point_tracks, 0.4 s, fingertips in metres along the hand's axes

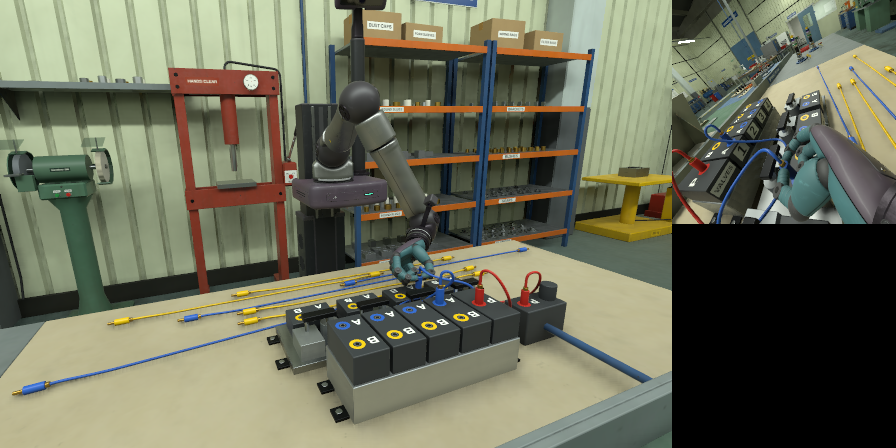R 182 125 752, 26 63 -73, -96 11 -25, 0, tips 18 37 105, 19 58 108, 7 45 61, -10 44 55, -22 42 50. Base. Camera 1212, -3 -97 -25
0: (398.2, 243.8, 0.839)
1: (424.5, 280.9, 0.754)
2: (416.1, 282.4, 0.749)
3 thumb: (0.018, 0.037, 0.105)
4 index: (0.019, 0.058, 0.108)
5 middle: (0.007, 0.045, 0.061)
6 ring: (-0.010, 0.044, 0.055)
7 little: (-0.022, 0.042, 0.050)
base: (0.000, 0.000, 0.000)

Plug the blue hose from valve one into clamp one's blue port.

0: (398.3, 243.6, 0.839)
1: (424.2, 282.0, 0.756)
2: (415.8, 283.5, 0.751)
3 thumb: (0.022, 0.057, 0.092)
4 index: (0.023, 0.037, 0.093)
5 middle: (0.007, 0.045, 0.062)
6 ring: (-0.010, 0.043, 0.055)
